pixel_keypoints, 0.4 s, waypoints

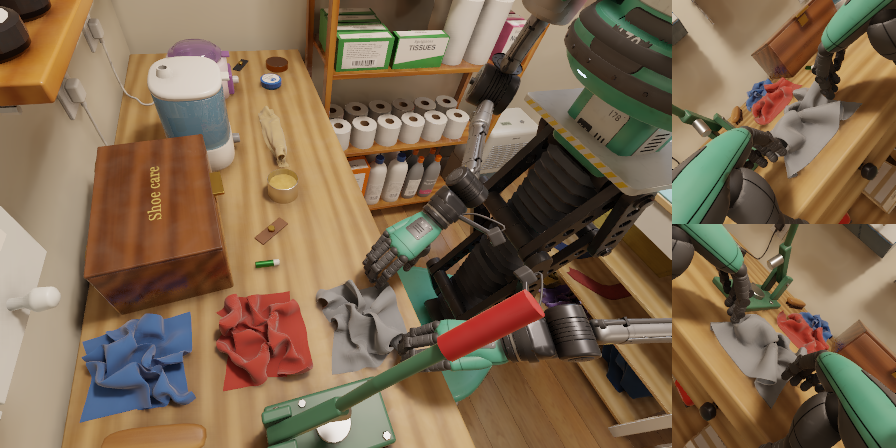R 117 102 691, -29 69 66, -76 25 -60, 78, tips 15 0 124, 21 93 125, 4 93 125, -13 94 122, -27 95 107. L 164 224 599, -33 58 75, 94 26 21, 78, tips 15 0 124, 21 -93 126, 4 -93 126, -13 -93 122, -27 -94 107. Base. Camera 614, 10 -62 -78

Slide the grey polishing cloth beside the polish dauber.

R578523531568568525537593527t500500500i500500500m500500500r500500500l500500500 L627659535611700530561685529t500500500i500500500m500500500r500500500l500499500 B500500500
